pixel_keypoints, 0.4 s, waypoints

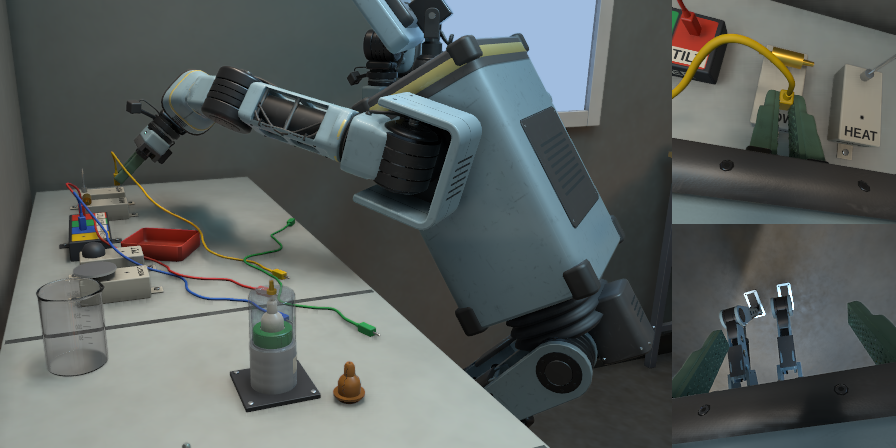R 103 -198 1552, -1 96 29, 49 -25 83, 110. L -466 -103 1453, -67 74 -4, -35 -27 90, 10. Base. Camera 1273, 1 -96 -29

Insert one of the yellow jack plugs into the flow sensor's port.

L317378499280438496280441503 B500500500
